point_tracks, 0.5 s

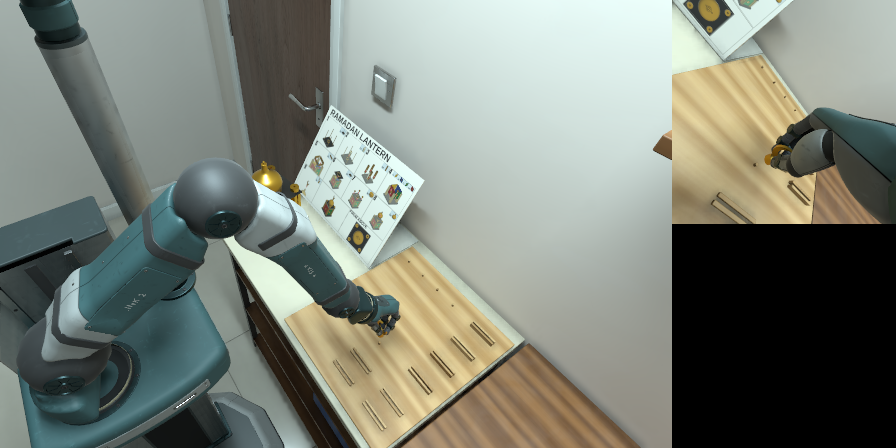R 106 247 958, 7 78 63, 83 -40 40, 0, tips 16 41 124, 24 56 125, 7 54 126. Base. Camera 943, 3 -68 -73
0: (380.5, 294.0, 0.883)
1: (377.1, 330.5, 0.954)
2: (383.8, 326.2, 0.962)
3: (0.016, 0.041, 0.124)
4: (0.024, 0.056, 0.125)
5: (0.007, 0.054, 0.126)
base: (0.000, 0.000, 0.000)

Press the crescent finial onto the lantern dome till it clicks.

0: (369.8, 248.7, 0.813)
1: (367.4, 291.6, 0.884)
2: (374.3, 286.9, 0.893)
3: (0.017, 0.054, 0.120)
4: (0.023, 0.050, 0.123)
5: (0.006, 0.047, 0.122)
